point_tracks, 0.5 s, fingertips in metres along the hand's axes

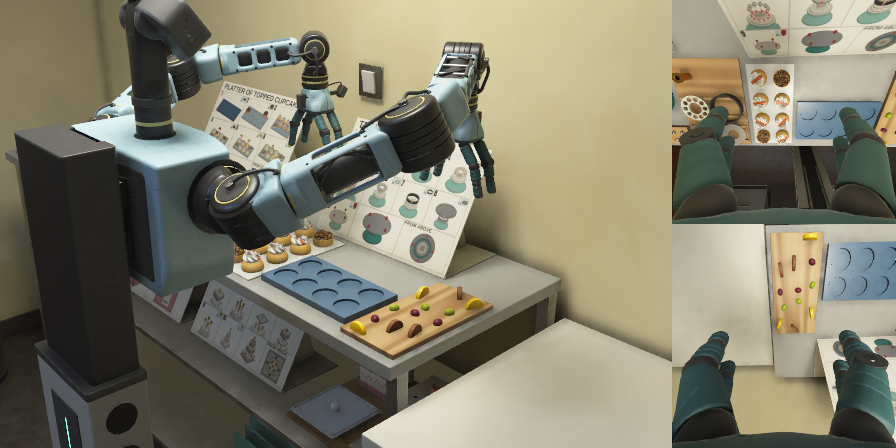R 225 -82 1483, 1 93 37, -65 -28 70, 112, tips 19 -66 131, 19 66 131, -19 66 131, -19 -66 131. L -46 -181 1826, 1 93 37, 66 28 -70, 112, tips 19 66 131, 19 -66 131, -19 -66 131, -19 66 131. Base. Camera 774, -1 -93 -37
0: (459.3, 115.9, 1.439)
1: (483.8, 187.8, 1.437)
2: (429.9, 170.9, 1.530)
3 thumb: (0.019, -0.066, 0.131)
4 index: (0.019, 0.066, 0.131)
5 middle: (-0.019, 0.066, 0.131)
6 ring: (-0.019, -0.066, 0.131)
10: (314.2, 91.9, 1.781)
11: (333.9, 149.9, 1.780)
12: (297.2, 137.9, 1.873)
13 thumb: (0.019, 0.066, 0.131)
14 index: (0.019, -0.066, 0.131)
15 middle: (-0.019, -0.066, 0.131)
16 ring: (-0.019, 0.066, 0.131)
base: (0.000, 0.000, 0.000)

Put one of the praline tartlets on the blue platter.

0: (456.2, 114.7, 1.438)
1: (481.1, 186.4, 1.437)
2: (427.3, 169.8, 1.529)
10: (311.8, 91.6, 1.781)
11: (331.8, 149.5, 1.780)
12: (295.2, 137.7, 1.873)
